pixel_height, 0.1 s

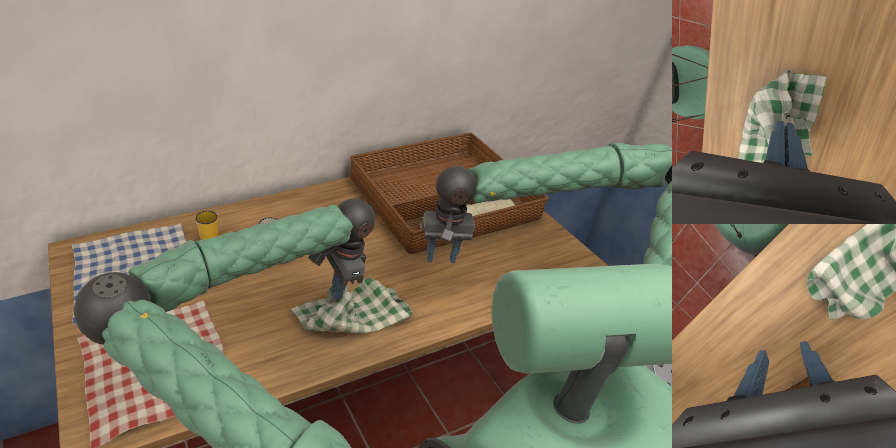R 288 895 994, 0 100 0, -100 0 2, 45. L 35 926 897, -14 99 -6, -39 0 92, 2. Base. Camera 1019, 2 63 78, 100 -4 0

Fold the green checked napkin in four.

R441256123 L348286098498500506498 B500500500
